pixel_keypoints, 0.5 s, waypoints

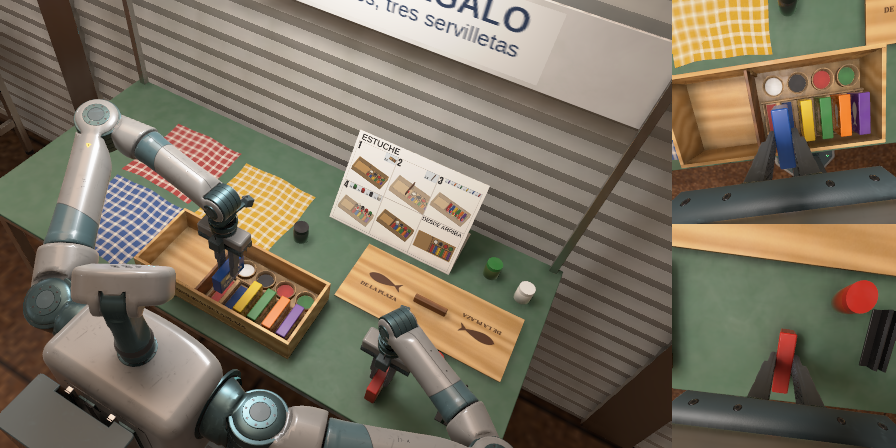R 114 390 1438, -9 64 77, 86 44 -27, 27. L -284 115 1487, -9 63 77, 87 42 -25, 27. Base. Camera 1390, 8 -64 -77

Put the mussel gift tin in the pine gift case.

R551694501536721500550732501 L394547528403591527392582525 B500500500
